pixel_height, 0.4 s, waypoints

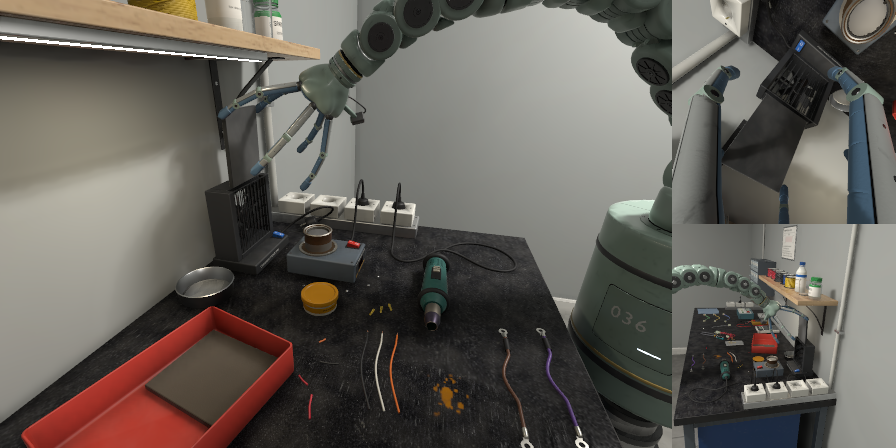R -134 122 674, -72 66 22, -48 -23 -85, 182, tips 0 -105 189, 100 -32 189, 62 85 188, -62 85 189, -100 -33 189. Camera 386, 0 40 92, 100 1 0

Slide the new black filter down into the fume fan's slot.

R270145265501500500500t500500499i501500499m500500500r500499501l501501501
